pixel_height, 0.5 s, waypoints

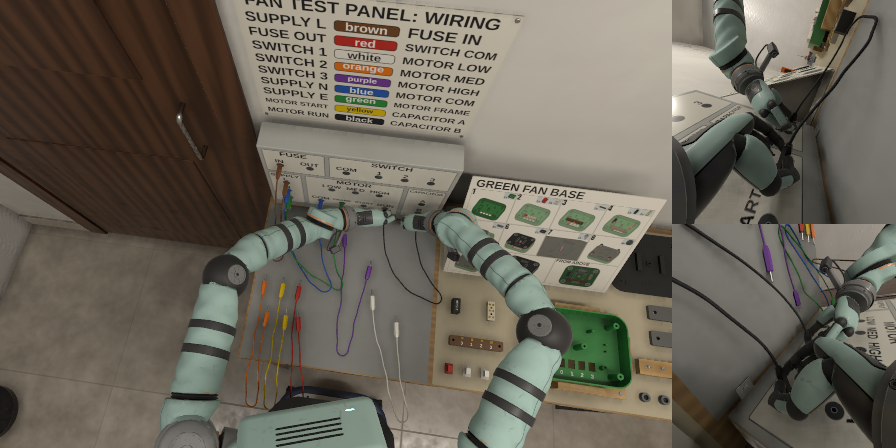R 210 1094 426, 22 85 47, -97 18 14, 2, tips 14 28 90, 15 47 92, 5 38 53. L 130 1091 437, 49 76 43, -86 50 11, 2, tips 14 -28 90, 15 -48 92, 6 -38 52. Base. Camera 1146, 0 93 36, 100 0 0

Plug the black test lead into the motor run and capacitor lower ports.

R416227054500500500504t500498500i500504500m500500501 L384223055500500500505t500502500i500497500m500500500 B500500500
